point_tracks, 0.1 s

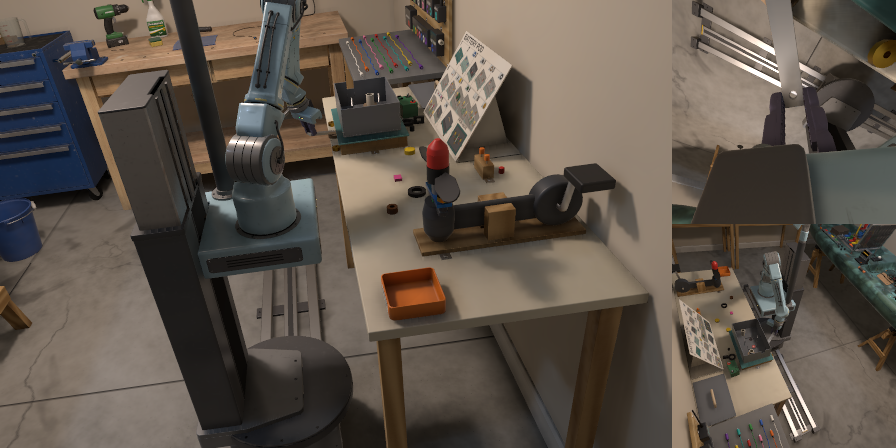R -89 -306 1784, 31 69 66, 68 32 -66, 18. Base. Camera 1539, -11 -85 -52
0: (294.6, 98.1, 1.705)
1: (304.0, 127.8, 1.797)
2: (311.6, 130.2, 1.772)
base: (0.000, 0.000, 0.000)

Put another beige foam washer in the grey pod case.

0: (293.6, 98.2, 1.708)
1: (304.8, 128.3, 1.793)
2: (308.8, 129.6, 1.780)
